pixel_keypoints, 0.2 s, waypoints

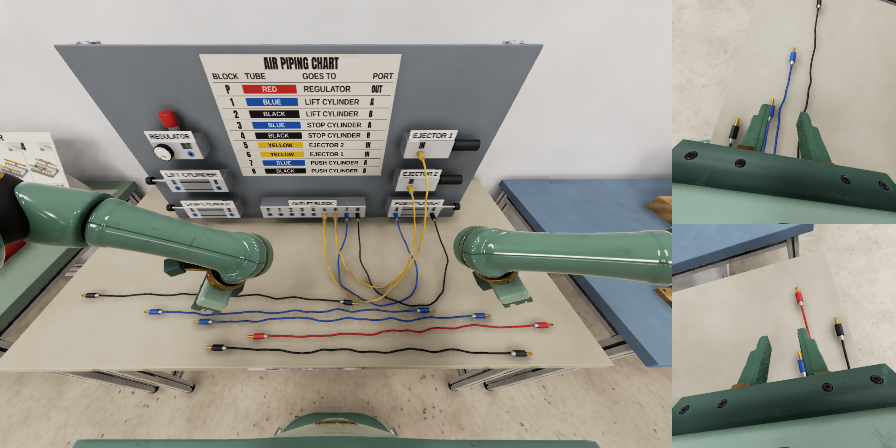R 392 147 497, 67 50 55, 0 74 -67, 34. L -293 158 491, -68 50 54, 0 -74 68, 34. Base. Head 0 47. Camera 1386, 0 -68 -73

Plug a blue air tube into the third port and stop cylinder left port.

R660566500 L388574500 B502581501
